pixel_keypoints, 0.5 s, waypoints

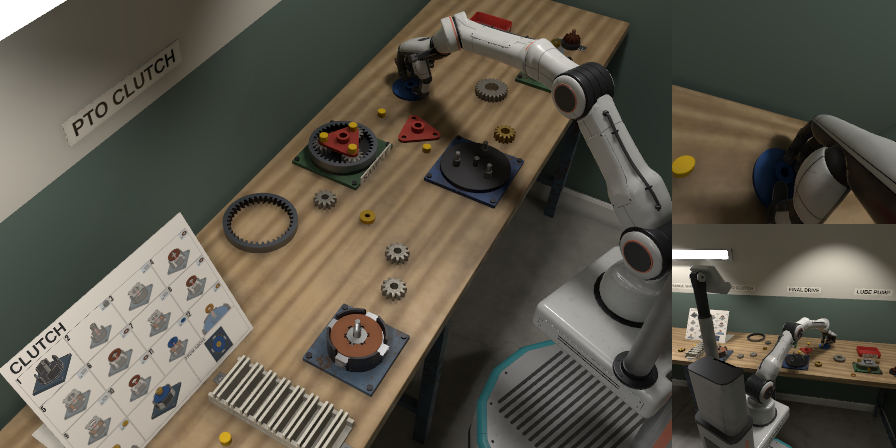R 211 -388 2093, -4 67 75, -46 -67 58, 19, tips 24 36 154, 25 90 157, 9 62 105, -14 57 94, -30 56 85. Base. Camera 1275, 0 -68 -73

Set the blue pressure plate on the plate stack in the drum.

R578242500575298502571292497t502519494i503484492m500500491r500500492l501501493 B500500500
